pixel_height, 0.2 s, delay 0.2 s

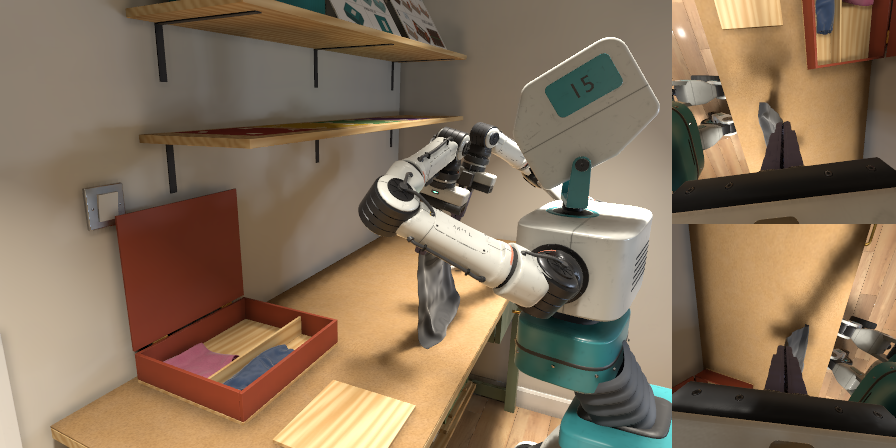R 326 341 1313, -26 96 5, 84 25 -49, 2. L 202 339 1097, -18 96 20, -84 -25 48, 2. Base. Camera 596, 0 25 97, 100 1 0

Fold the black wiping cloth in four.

R444230238502500503502 L412253239502500503501 B500500500
